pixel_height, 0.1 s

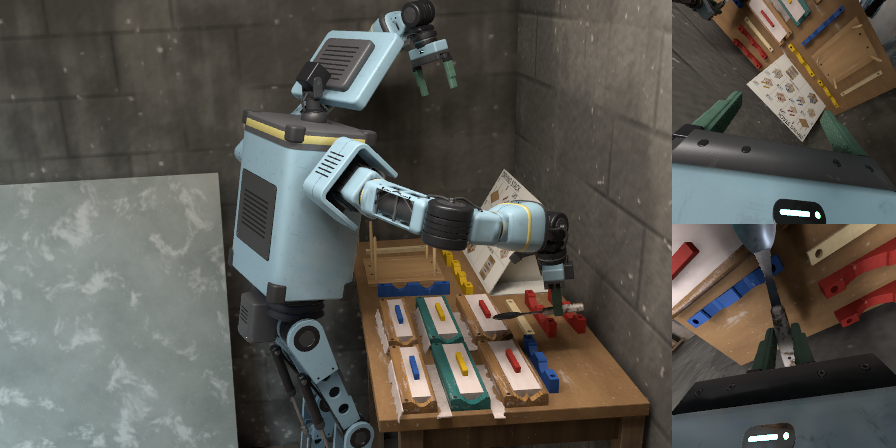R 493 758 1549, 15 99 -5, 27 0 96, 21. L 270 288 1998, 24 96 -15, -55 26 79, 110. Base. Camera 877, -2 32 95, 100 5 0

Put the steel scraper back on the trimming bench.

R562313111501518502479 L437087589 B500500500
